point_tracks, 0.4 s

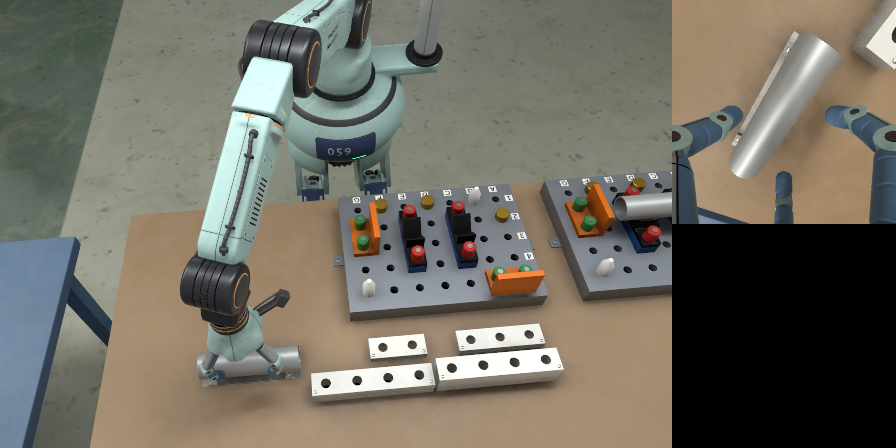R -156 231 932, 3 59 80, 10 80 -59, 85, tips 0 -51 147, 44 25 146, -44 25 146. Base. Camera 961, -3 -59 -81
0: (232.4, 325.8, 0.835)
1: (244.8, 328.3, 0.963)
2: (244.9, 385.9, 0.901)
3: (0.000, -0.051, 0.147)
4: (0.044, 0.025, 0.146)
5: (-0.044, 0.025, 0.146)
base: (0.000, 0.000, 0.000)

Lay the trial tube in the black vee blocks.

0: (235.7, 333.6, 0.857)
1: (247.4, 335.4, 0.984)
2: (246.5, 392.2, 0.921)
4: (0.044, 0.026, 0.146)
